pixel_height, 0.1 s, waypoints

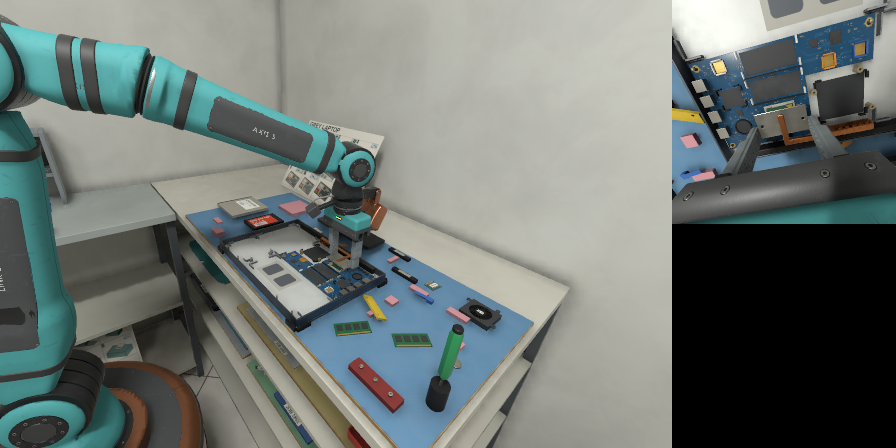R 39 384 625, 0 100 0, -65 0 76, 65. Camera 431, 2 43 90, 100 -5 0

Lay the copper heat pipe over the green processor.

R342257041500499500490
